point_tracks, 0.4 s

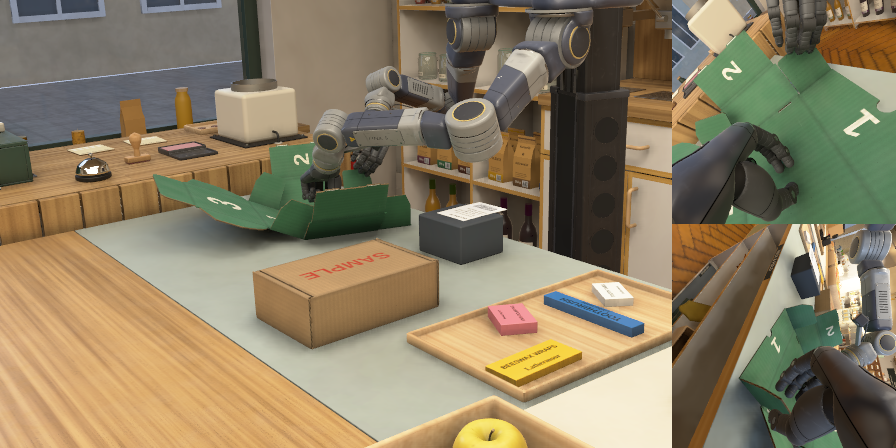R 66 -132 2063, -47 88 10, 29 26 -92, 22, tips 15 28 124, 21 66 125, 4 66 125, -13 66 122, -28 68 109. L -15 -22 1909, 4 95 30, 28 27 -92, 18, tips 16 -32 123, 23 -64 125, 6 -65 125, -10 -40 64, -21 -39 58. Base. Camera 1338, -5 -96 -28
0: (386.7, 122.5, 2.051)
1: (360.0, 165.7, 2.082)
2: (365.6, 169.3, 2.043)
3: (0.015, 0.028, 0.124)
4: (0.021, 0.066, 0.125)
5: (0.004, 0.066, 0.125)
6: (-0.013, 0.066, 0.122)
7: (-0.028, 0.068, 0.109)
10: (325.7, 159.9, 1.873)
11: (330.6, 215.4, 1.891)
12: (325.8, 210.9, 1.926)
13: (0.016, -0.032, 0.123)
14: (0.023, -0.064, 0.125)
15: (0.006, -0.065, 0.125)
16: (-0.010, -0.040, 0.064)
17: (-0.021, -0.039, 0.058)
base: (0.000, 0.000, 0.000)

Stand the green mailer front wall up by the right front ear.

0: (386.4, 128.0, 2.054)
1: (360.4, 171.5, 2.082)
2: (364.8, 174.4, 2.051)
3: (0.015, 0.032, 0.124)
4: (0.021, 0.059, 0.125)
5: (0.004, 0.059, 0.125)
6: (-0.013, 0.059, 0.122)
7: (-0.028, 0.061, 0.109)
10: (326.2, 166.7, 1.876)
11: (331.8, 222.5, 1.890)
12: (326.3, 217.3, 1.931)
13: (0.015, -0.028, 0.124)
14: (0.024, -0.066, 0.125)
15: (0.006, -0.067, 0.125)
